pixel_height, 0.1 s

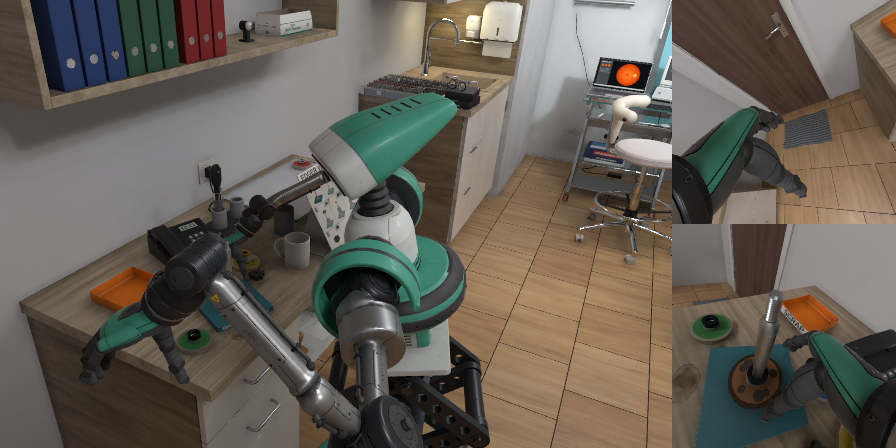R -285 839 1284, 3 94 -34, -99 -1 -10, 96, tips 15 -12 123, 24 105 124, 6 107 125, -10 40 66, -21 39 60. L -257 541 586, 0 100 0, 99 0 -15, 96, tips 15 12 123, 21 -106 124, 4 -106 125, -13 -107 122, -28 -104 102. Base. Camera 914, 1 46 89, 100 -3 0

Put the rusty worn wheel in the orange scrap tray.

R228283073499491499500t500500500i500500500m501499500r500500500l500500500 L141370373 B500500500
